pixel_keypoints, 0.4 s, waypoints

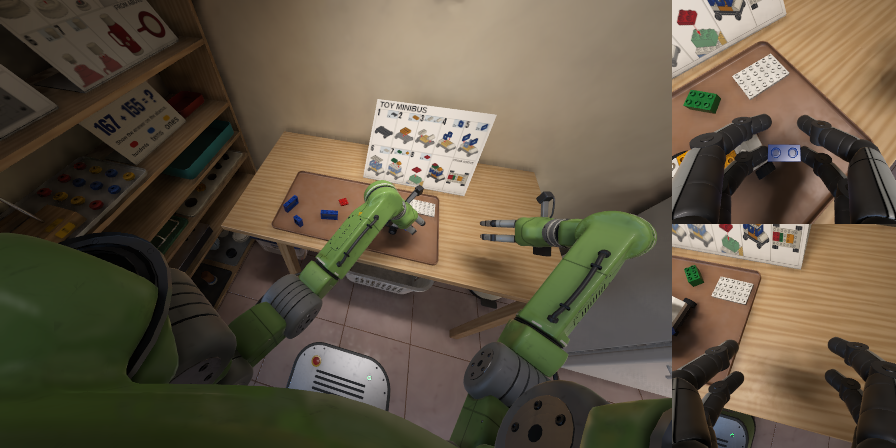R 468 17 631, 1 -1 100, 100 1 -1, 88, tips 18 -52 147, 18 51 147, -18 51 147, -18 -51 147. L 243 -17 745, 53 15 83, 55 69 -48, 24, tips 18 20 146, 18 -20 146, -18 -22 147, -18 22 148. Base. Head 15 56. Camera 703, 0 -56 -83

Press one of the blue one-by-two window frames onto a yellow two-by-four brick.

R704511500645508500687508500t500500500i500500500m500500500r500500500 L553467478566480495552467493t500500500i500500500m500506499r500494498 B500500500
